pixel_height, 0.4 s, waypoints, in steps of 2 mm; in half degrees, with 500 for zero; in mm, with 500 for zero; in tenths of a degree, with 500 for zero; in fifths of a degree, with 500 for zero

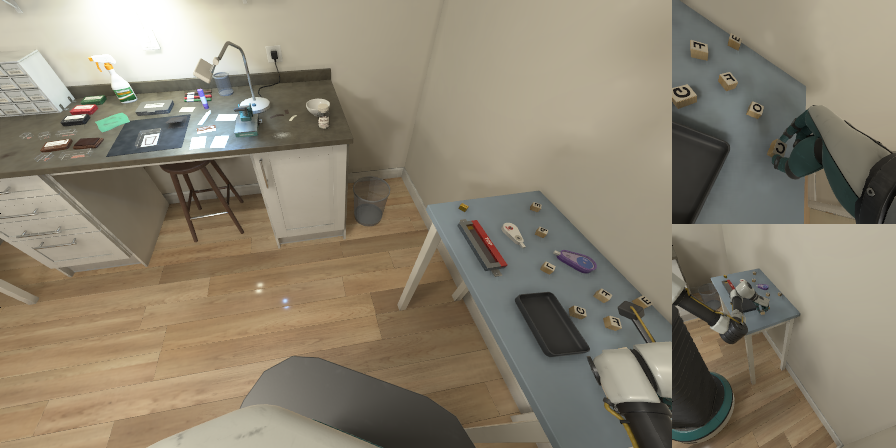R 613 634 95, 0 100 0, 100 0 -4, 11, tips 15 28 124, 15 63 125, 7 44 68, -9 40 61, -21 40 55. Base. Head 18 50. Camera 1519, 0 77 64, 100 1 0

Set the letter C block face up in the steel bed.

R606344459499495497489t501514496i502486496m500500497r500501497l500501497 B500500500
